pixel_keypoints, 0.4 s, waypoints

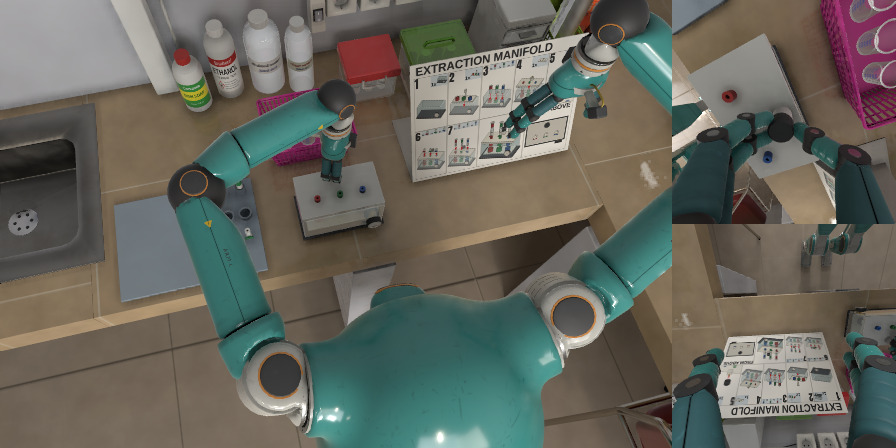R 385 -188 922, -1 40 92, -97 21 -10, 126, tips 0 -75 146, 12 74 147, -12 74 147. L 0 -127 1145, -1 42 91, 24 -88 41, 18, tips 0 17 145, 12 -19 146, -12 -18 146. Base. Camera 1156, 1 -40 -92

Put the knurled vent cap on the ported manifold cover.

R742275500750330499675353500 L502368501505411496496418506t500489496i500510497m500509497 B500500500
